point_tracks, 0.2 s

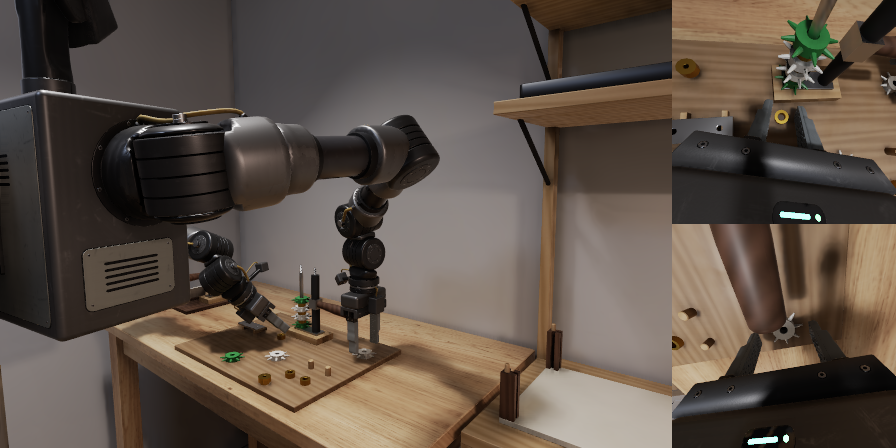R 64 269 974, 2 99 11, 65 -9 75, 67. L -141 255 1090, 61 65 45, 54 8 -84, 32. Base. Camera 418, -2 -99 -11
0: (362.9, 289.8, 0.961)
1: (351.5, 347.5, 0.941)
2: (374.5, 336.0, 1.007)
10: (246.4, 296.5, 1.035)
11: (284.0, 326.6, 1.068)
12: (275.2, 321.0, 1.111)
base: (0.000, 0.000, 0.000)

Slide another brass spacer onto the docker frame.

0: (362.9, 289.8, 0.961)
1: (351.4, 347.4, 0.942)
2: (374.5, 336.0, 1.007)
10: (246.3, 300.4, 1.035)
11: (283.9, 330.4, 1.068)
12: (275.1, 324.6, 1.111)
